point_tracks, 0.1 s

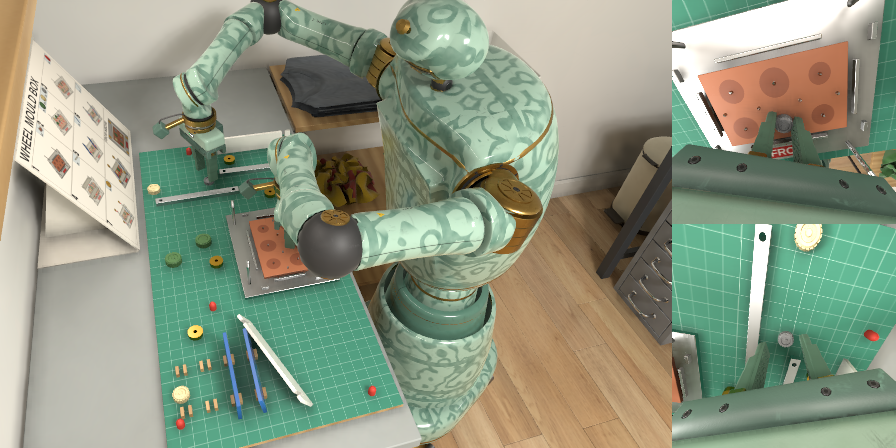R -293 -122 1260, -6 71 70, -67 -55 50, 41. L -91 27 1145, -6 71 70, 13 -69 71, 21. Base. Camera 867, 6 -71 -70
0: (199.7, 124.6, 1.177)
1: (212.9, 175.9, 1.245)
2: (198.1, 162.4, 1.276)
10: (291.0, 192.7, 1.061)
11: (292.3, 229.3, 1.160)
12: (288.5, 243.5, 1.130)
base: (0.000, 0.000, 0.000)

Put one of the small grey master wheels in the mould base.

0: (199.6, 126.9, 1.180)
1: (213.1, 177.6, 1.250)
2: (198.2, 164.1, 1.280)
10: (291.0, 193.0, 1.061)
11: (293.2, 227.1, 1.165)
12: (287.9, 246.5, 1.125)
